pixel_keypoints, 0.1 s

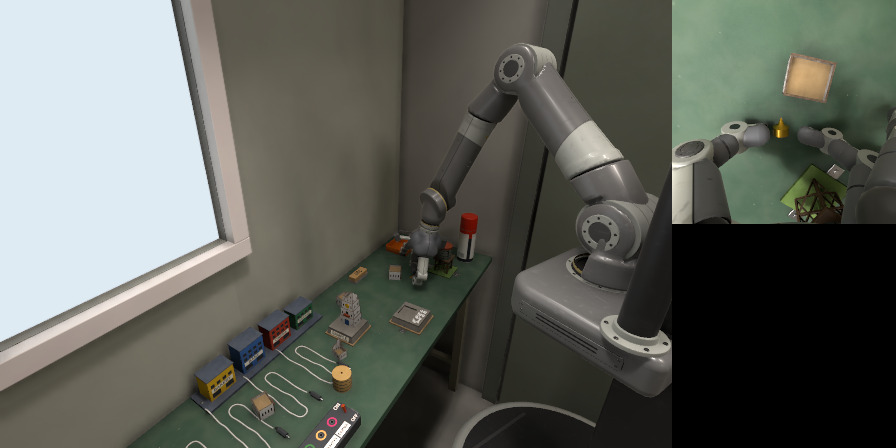R 257 171 1214, -15 87 46, 6 -46 89, 31, tips 0 -28 158, 30 122 159, 0 26 160, -30 124 157. Camera 1361, -5 -91 -42

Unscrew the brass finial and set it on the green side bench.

R585529500578584496576567503t500500500i500502498m500500500r500500500
